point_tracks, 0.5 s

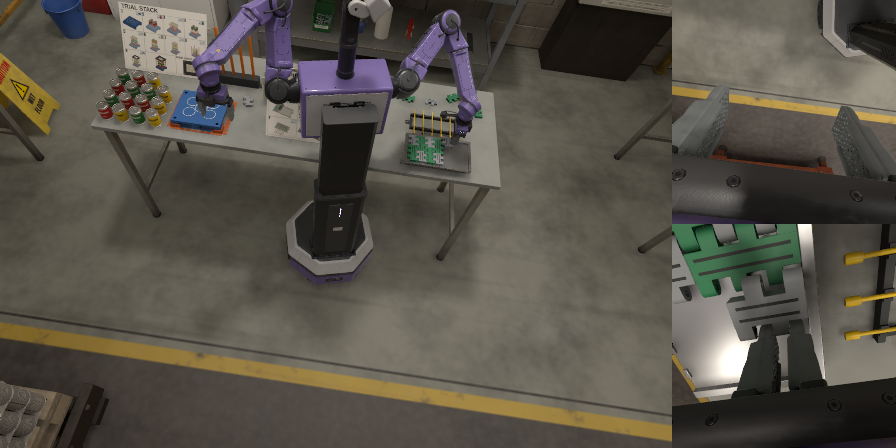R 540 -382 1940, -7 51 86, 13 -85 51, 13. L -435 -404 1557, -7 50 86, 98 18 -2, 94. Base. Camera 1525, 7 -50 -86
0: (461.5, 120.9, 1.837)
1: (453.0, 142.3, 1.932)
2: (452.9, 136.9, 1.949)
10: (210.7, 87.7, 1.453)
11: (231.9, 115.7, 1.555)
12: (201.6, 110.4, 1.558)
base: (0.000, 0.000, 0.000)

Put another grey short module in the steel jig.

0: (464.0, 122.5, 1.841)
1: (455.3, 142.7, 1.939)
2: (455.2, 139.4, 1.950)
10: (210.7, 87.6, 1.453)
11: (231.9, 115.7, 1.555)
12: (201.6, 110.4, 1.558)
